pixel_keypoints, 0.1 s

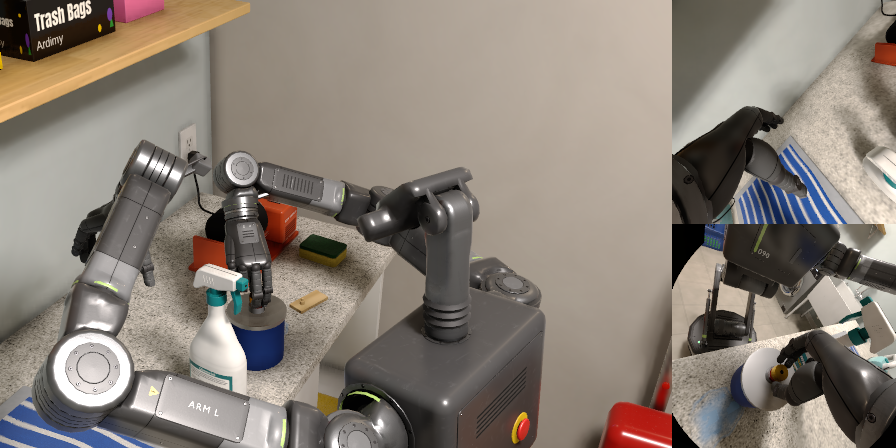R -144 127 1456, -5 88 48, 30 47 -83, 30, tips 15 25 124, 24 69 125, 6 69 125, -10 40 66, -22 39 60. L -325 62 1232, -5 88 48, 78 33 -53, 96, tips 15 12 123, 21 -106 124, 4 -106 125, -13 -107 122, -28 -104 102. Base. Camera 1831, 5 -88 -48

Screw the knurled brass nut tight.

R421517500418594498423612503t500505500i500496500m500495500r500500499l500500499 L282455500 B500500500
